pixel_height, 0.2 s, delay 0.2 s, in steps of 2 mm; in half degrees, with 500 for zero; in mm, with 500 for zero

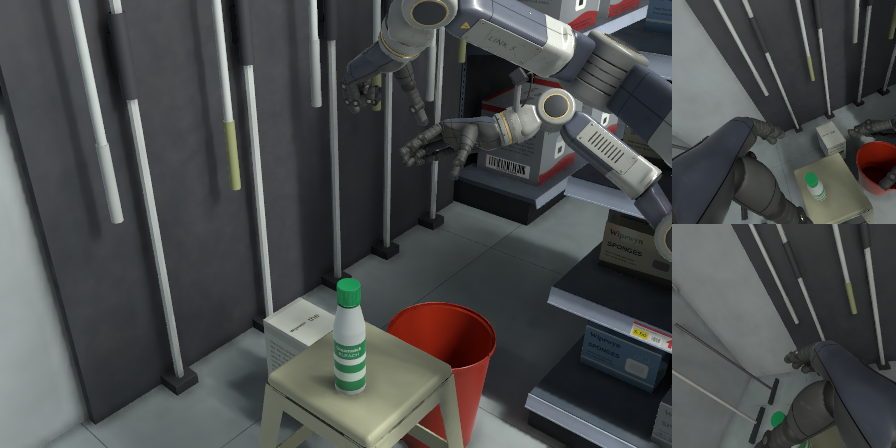R 153 493 1111, -68 45 -58, -66 -3 75, 96, tips 15 -12 123, 21 106 124, 4 106 125, -13 107 122, -28 104 102. L 71 348 981, 19 96 22, 76 0 -65, 96, tips 15 12 123, 23 -106 124, 6 -106 125, -10 -40 67, -21 -39 60. Camera 1415, -1 48 88, 100 2 0

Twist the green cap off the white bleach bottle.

R387150476471504534500t500500500 L347053571510498492500t500500500i500500500m500500500r500500500l500500500
